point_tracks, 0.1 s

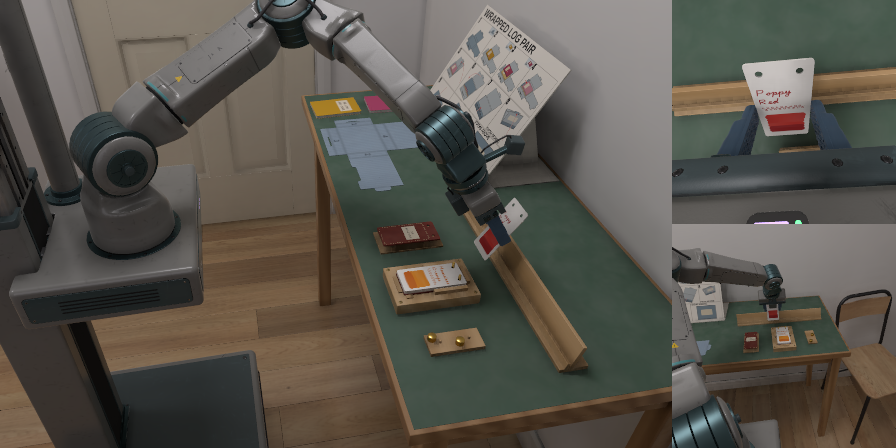R 277 5 1006, 51 62 59, 18 60 -78, 53. Base. Camera 715, 0 -79 -61
0: (468.9, 179.8, 0.935)
1: (486.4, 213.7, 1.035)
2: (503.2, 238.9, 0.978)
base: (0.000, 0.000, 0.000)

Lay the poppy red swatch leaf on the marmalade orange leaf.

0: (469.1, 177.4, 0.928)
1: (477.0, 217.8, 1.029)
2: (491.9, 241.3, 0.976)
